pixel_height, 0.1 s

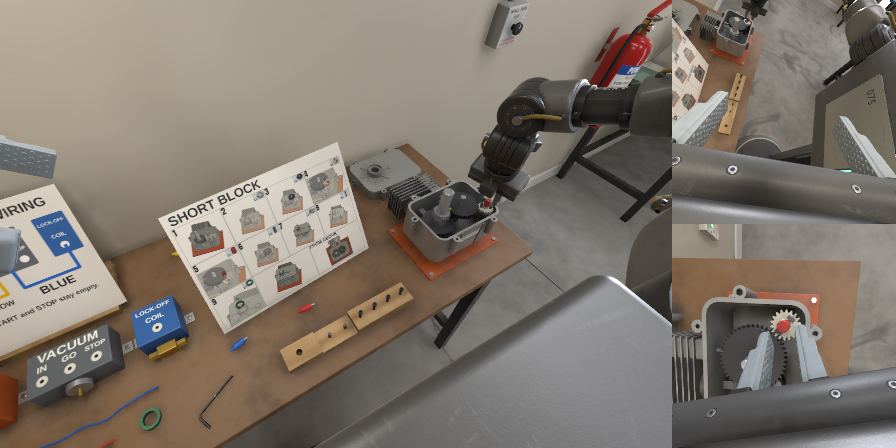R 374 573 565, 24 93 28, 71 3 -70, 24. L -192 140 140, 78 56 26, 47 -26 -84, 110. Base. Camera 744, 0 77 64, 100 0 0

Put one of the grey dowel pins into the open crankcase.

R482204181502499509500 L013194604 B500500500
